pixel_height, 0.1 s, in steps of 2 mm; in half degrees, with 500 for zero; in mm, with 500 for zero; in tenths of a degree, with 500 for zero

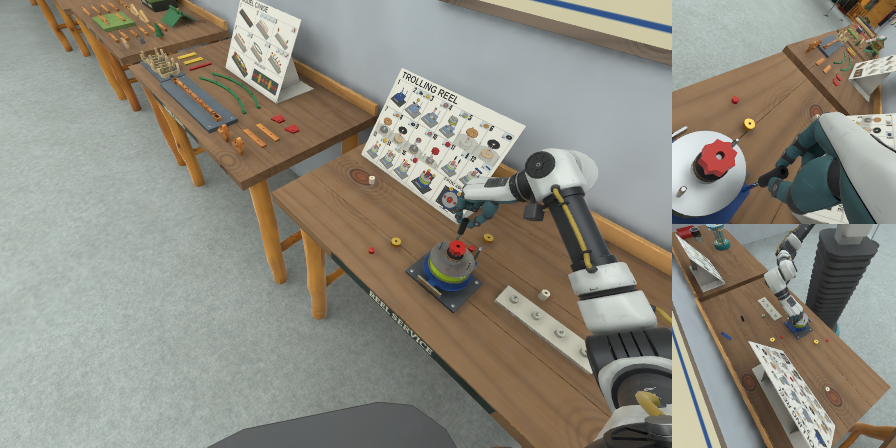R 298 554 488, -5 100 4, -82 -7 57, 2, tips 15 35 124, 16 59 126, 6 45 62, -10 43 56, -22 42 51. Base. Camera 1555, 0 76 65, 100 0 0

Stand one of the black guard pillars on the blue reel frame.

R465221498500500500498t501511497i502489496m500500500r500500500l501499501 B500500500
